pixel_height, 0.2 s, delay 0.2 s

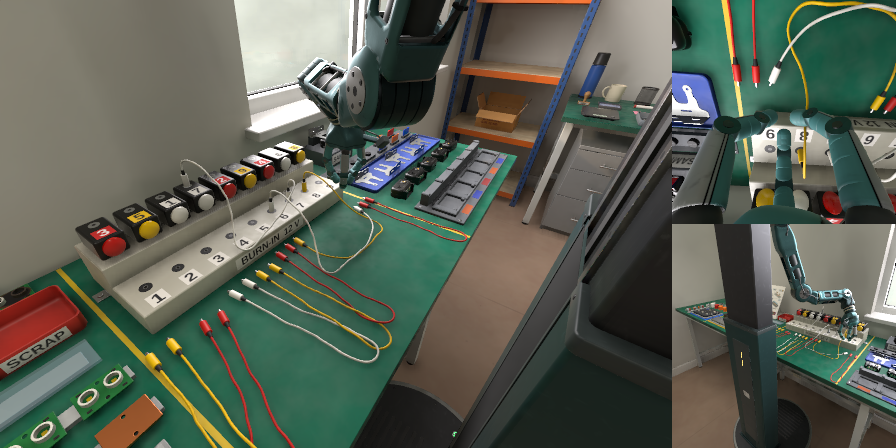R 23 351 686, -3 100 2, -87 -1 -48, 18, tips 0 -18 153, 15 9 152, -15 9 152. Base. Camera 442, 1 58 82, 100 -2 0

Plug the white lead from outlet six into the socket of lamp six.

R352191053501528502501t500500500i500500500m500500500 B500500500
